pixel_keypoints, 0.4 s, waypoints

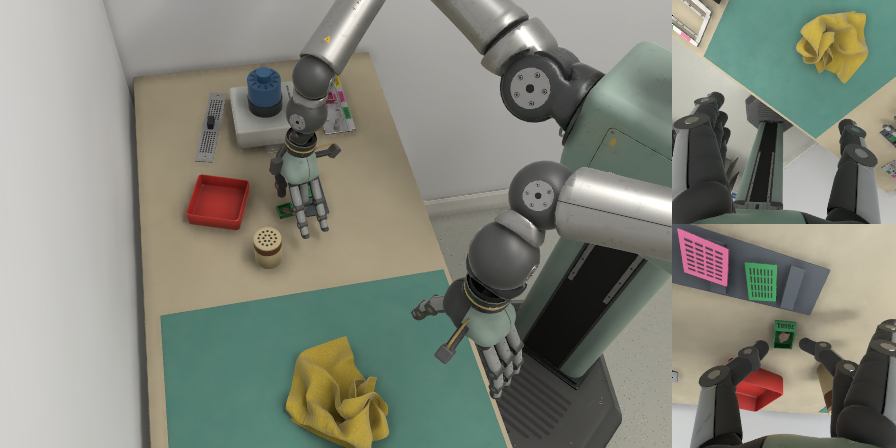R -98 -50 1338, -19 65 73, 55 69 -47, 35, tips 0 -27 145, 23 101 131, 0 25 147, -23 100 131. L 177 170 904, -4 58 81, -74 -56 37, 126, tips 0 76 145, 23 -74 147, 0 -74 147, -23 -74 147. Base. Camera 1101, 4 -58 -81

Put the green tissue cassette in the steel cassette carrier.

R462407508446458507459481509t500500500i500502498m500499500r500502498 L643617500 B500500500
